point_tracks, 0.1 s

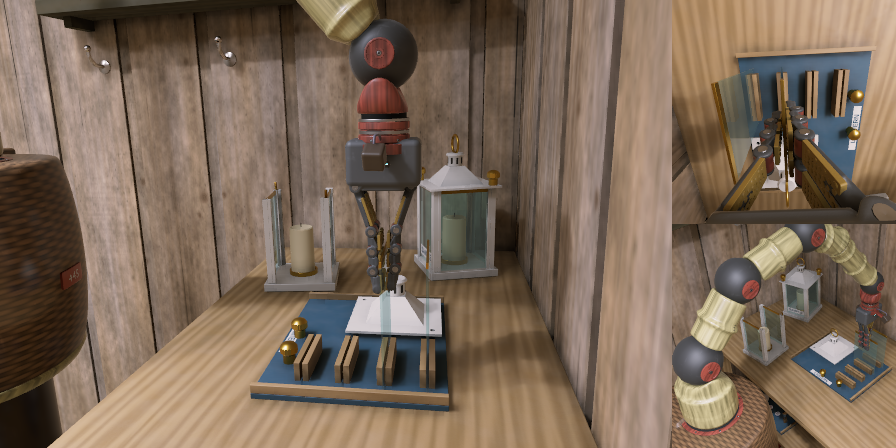R 65 68 690, 3 97 23, -98 -1 19, 2. Base. Camera 365, -4 -97 -22
0: (383.4, 184.5, 0.663)
1: (392.7, 274.8, 0.688)
2: (375.7, 274.3, 0.693)
base: (0.000, 0.000, 0.000)

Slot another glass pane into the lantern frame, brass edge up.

0: (383.2, 176.7, 0.661)
1: (391.8, 267.6, 0.686)
2: (376.6, 267.1, 0.690)
